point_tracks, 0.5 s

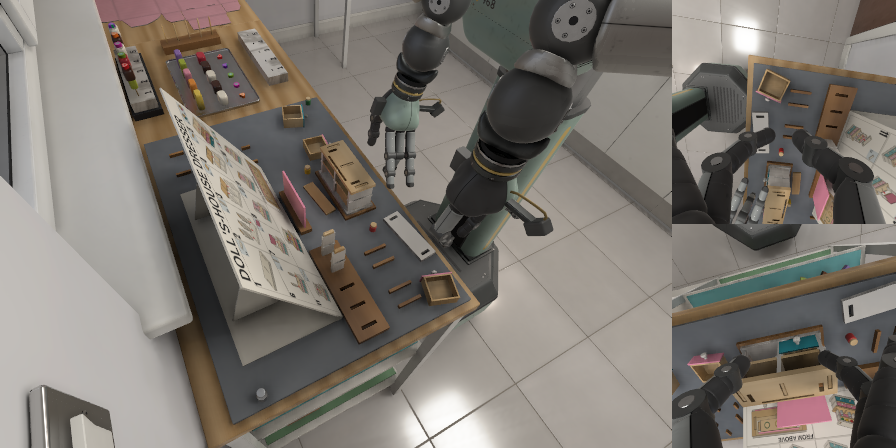R 94 -153 799, -24 62 75, 31 78 -55, 68, tips 0 -44 145, 23 100 131, 0 42 146, -23 101 131. L 183 14 567, -5 58 81, -85 40 -34, 16, tips 0 17 145, 23 -103 129, 0 -16 147, -23 -103 129. Base. Camera 1471, 5 -58 -81
0: (399.7, 103.8, 0.709)
1: (371.4, 138.4, 0.823)
2: (387.0, 166.2, 0.774)
3: (0.000, -0.044, 0.145)
4: (0.023, 0.100, 0.131)
5: (0.000, 0.042, 0.146)
6: (-0.023, 0.101, 0.131)
10: (484.7, 179.0, 0.470)
11: (446.1, 237.3, 0.561)
12: (463.8, 227.7, 0.573)
13: (0.000, 0.017, 0.145)
14: (0.023, -0.103, 0.129)
15: (0.000, -0.016, 0.147)
16: (-0.023, -0.103, 0.129)
base: (0.000, 0.000, 0.000)

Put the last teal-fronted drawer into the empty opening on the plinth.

0: (399.3, 103.9, 0.709)
1: (371.1, 138.4, 0.823)
2: (386.8, 166.4, 0.774)
4: (0.023, 0.104, 0.128)
5: (0.000, 0.043, 0.146)
6: (-0.023, 0.103, 0.129)
10: (484.2, 179.3, 0.470)
11: (445.8, 237.5, 0.561)
12: (463.4, 228.0, 0.573)
14: (0.023, -0.104, 0.129)
16: (-0.023, -0.102, 0.130)
base: (-0.003, 0.006, -0.050)
